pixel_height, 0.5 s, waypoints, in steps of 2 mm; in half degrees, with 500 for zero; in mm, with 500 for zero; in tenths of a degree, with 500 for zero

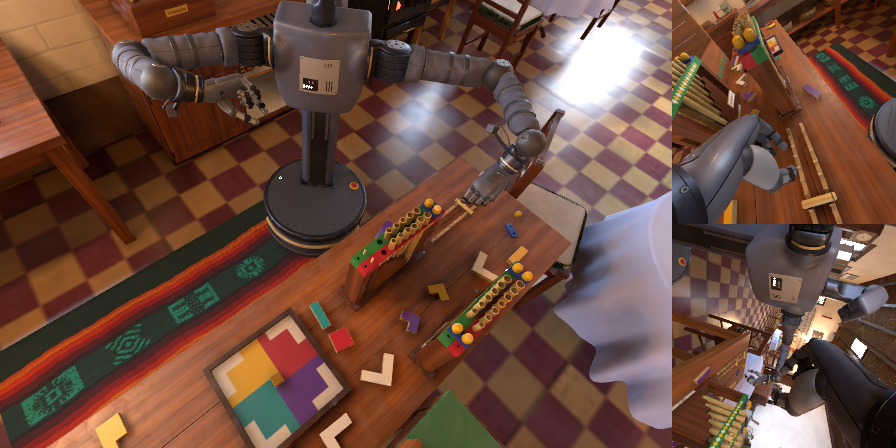R -143 609 688, 82 44 -37, 42 -2 91, 14, tips 15 27 124, 15 67 125, 6 43 74, -10 40 66, -21 39 60. L 466 834 645, -8 98 18, 68 -8 73, 15, tips 15 -26 124, 15 -68 125, 6 -43 74, -10 -40 66, -22 -40 59. Base. Camera 1730, 7 84 53, 100 -8 0

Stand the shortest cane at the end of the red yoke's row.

R258115560500500500501t500500500i500500500m500500500r500500500l500499499 L471201407515513526501t500500500i500500500m500500500r500500500l500500499 B500500500
